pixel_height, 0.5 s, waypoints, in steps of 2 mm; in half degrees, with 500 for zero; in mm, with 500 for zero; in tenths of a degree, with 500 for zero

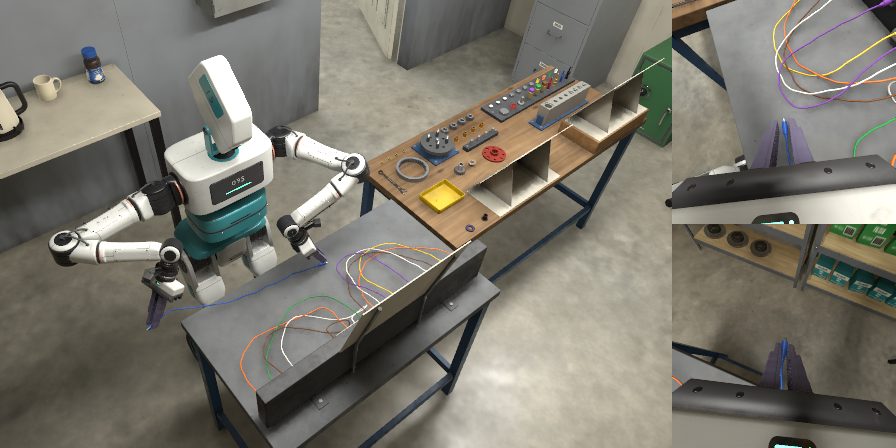R -502 1555 987, -29 86 -41, -82 0 58, 11. L 20 1662 1356, 46 86 21, 43 0 -90, 19. Base. Camera 1716, 3 74 68, 100 -4 0

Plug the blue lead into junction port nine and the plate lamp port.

R152321080500500500489 L319262009500500502500 B500500500
